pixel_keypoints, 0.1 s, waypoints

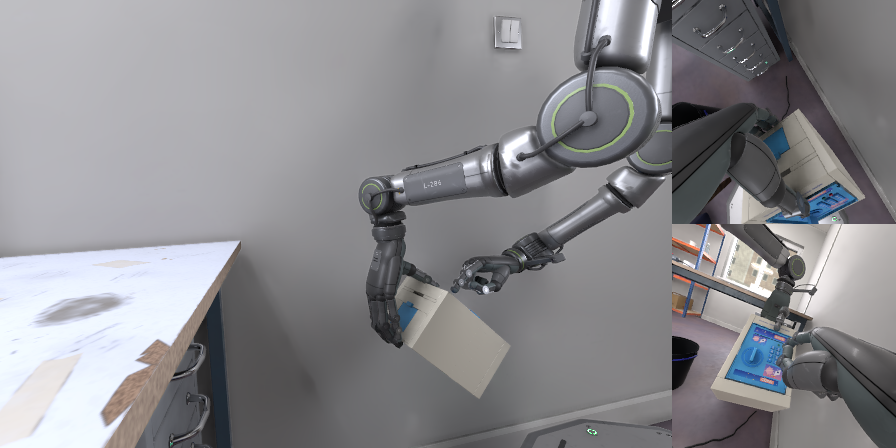R 328 188 759, -46 83 -31, -84 -52 -13, 0, tips 39 93 113, 35 131 144, 6 48 76, -12 45 70, -26 45 65. L 158 175 670, 68 69 25, 67 -72 18, 114, tips 18 10 147, 25 -130 143, 5 -128 149, -15 -129 143, -33 -124 122. Camera 799, -5 -100 -7

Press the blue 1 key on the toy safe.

R654553493t499501500i500501500m500500500r500500500l500499500 L538567500594589499556659501t497477503i500512504m500519502r500507502l499499499
